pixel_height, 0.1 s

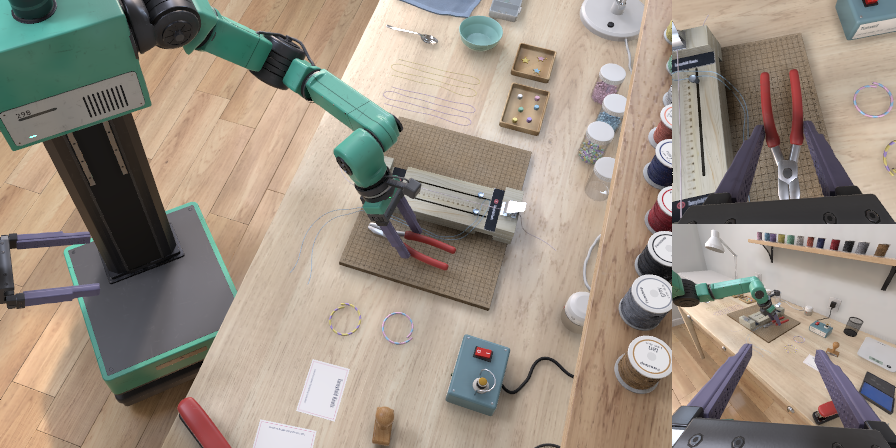R -357 915 531, 90 32 31, 32 0 -95, 80. L 144 1191 743, 46 86 -23, -44 -1 -90, 49. Camera 1250, 0 84 55, 100 0 0

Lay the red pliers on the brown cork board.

R085263335500500500500 L409244039501498499490
